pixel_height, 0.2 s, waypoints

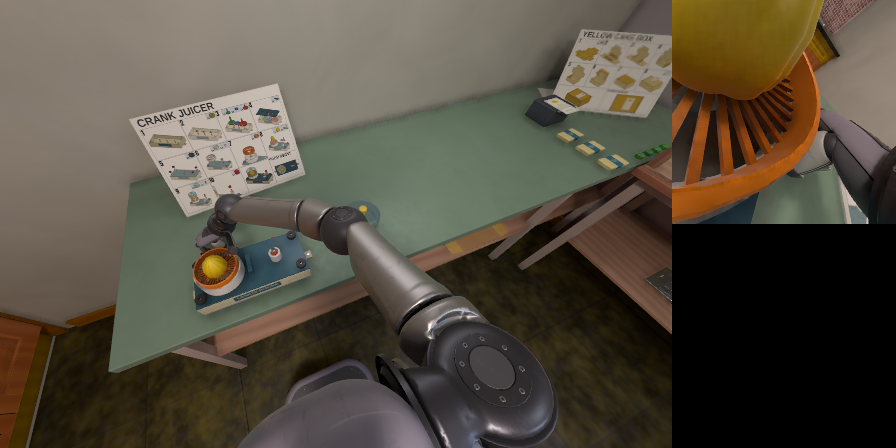R -341 618 332, 0 100 0, -100 0 -10, 17, tips 13 25 104, 20 54 105, 6 56 105, -8 34 52. Base. Head -22 55. Camera 631, 0 82 57, 100 0 0

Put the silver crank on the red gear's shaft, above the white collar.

R216249026500500500485t501518494i498491498m499490497r500500498 B500500500 E500500
